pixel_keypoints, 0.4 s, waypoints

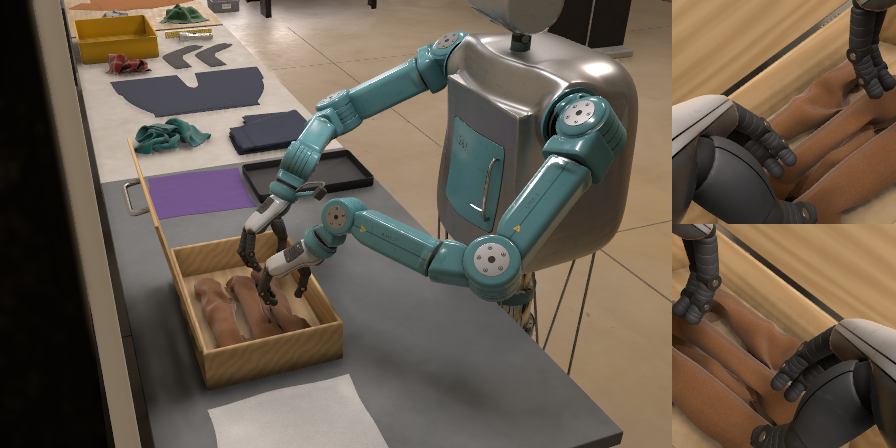R -143 80 1512, 9 95 31, -89 22 -40, 35, tips 15 22 125, 21 71 125, 4 72 126. L -99 137 1413, -5 76 65, 96 -13 23, 35, tips 15 -22 124, 21 -72 125, 4 -71 125. Base. Camera 1736, 0 -87 -48

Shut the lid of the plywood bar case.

R422452488443530490416540488t501500500i500500500m500500500 L447512487462577488432584487t500500500i500500500m500499500 B500500500
